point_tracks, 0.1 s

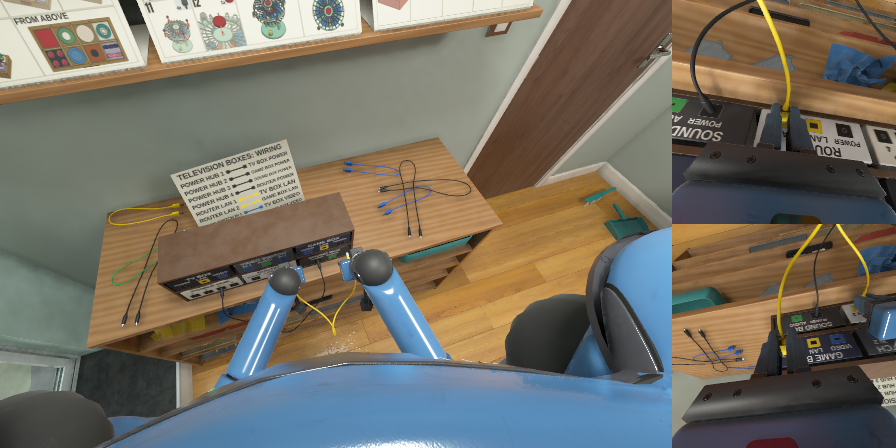R 46 116 763, -13 13 98, -95 25 -16, 13. L -152 168 874, -13 12 98, -95 25 -16, 13. Base. Camera 873, 0 -53 -85
0: (360.8, 265.5, 0.645)
1: (356.8, 262.8, 0.765)
2: (345.8, 266.0, 0.760)
10: (286.1, 278.0, 0.756)
11: (282.8, 276.4, 0.872)
12: (292.8, 273.5, 0.877)
base: (0.000, 0.000, 0.000)

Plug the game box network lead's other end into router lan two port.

0: (360.7, 265.4, 0.645)
1: (354.6, 263.3, 0.765)
2: (347.9, 265.3, 0.762)
10: (285.6, 275.8, 0.760)
11: (284.3, 273.8, 0.877)
12: (290.4, 272.0, 0.880)
